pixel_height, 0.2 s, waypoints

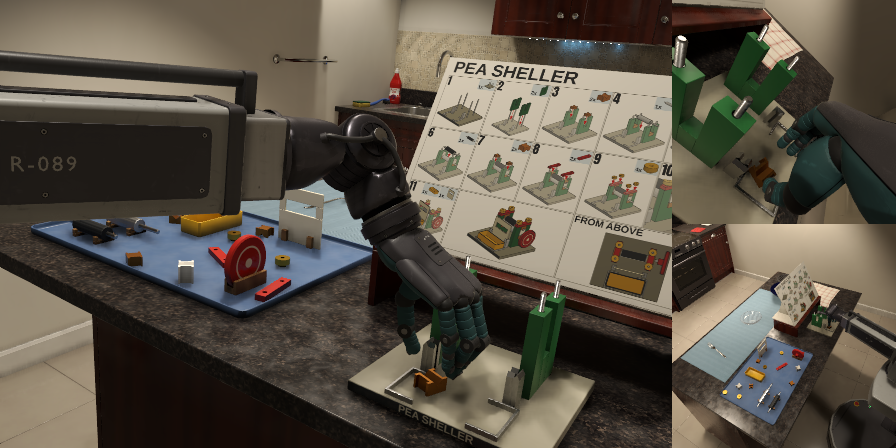R 133 315 600, 0 100 0, 85 0 -52, 40, tips 15 20 122, 21 75 123, 4 75 123, -13 76 120, -27 75 107. Base. Camera 381, 2 29 96, 100 -7 0

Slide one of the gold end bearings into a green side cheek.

R436351064500505500498t500500500i500499500m500498500r500498500l499498501
